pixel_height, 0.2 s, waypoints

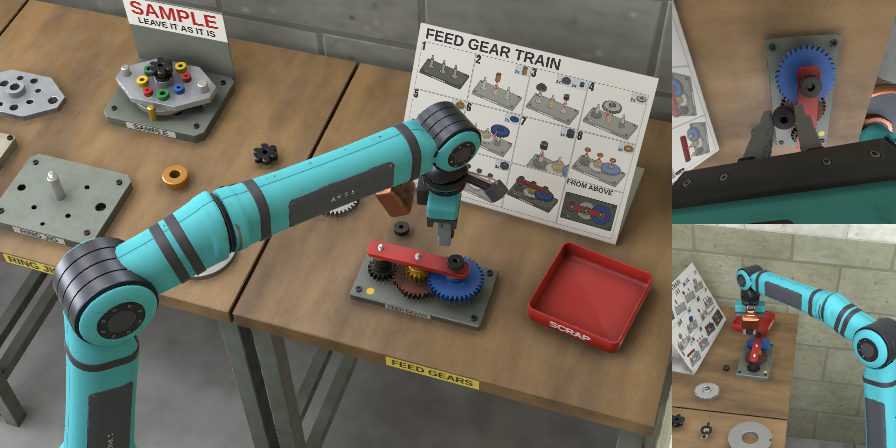R 65 1442 1173, -1 100 0, -18 0 -98, 27. Camera 1565, -6 77 64, 100 8 0

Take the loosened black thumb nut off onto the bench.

R480220116500560500495
